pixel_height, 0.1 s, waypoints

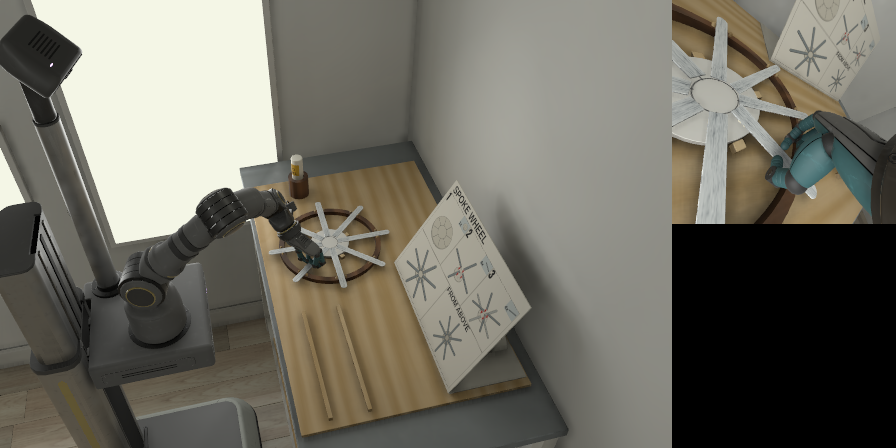R -88 1307 1216, 0 100 0, 86 0 -52, 6, tips 16 25 91, 16 49 91, 5 38 53. Base. Camera 1330, -1 69 73, 100 2 0

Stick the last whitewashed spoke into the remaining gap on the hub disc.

R310265022500500500494t501507498i501495497m500500500 B500500500
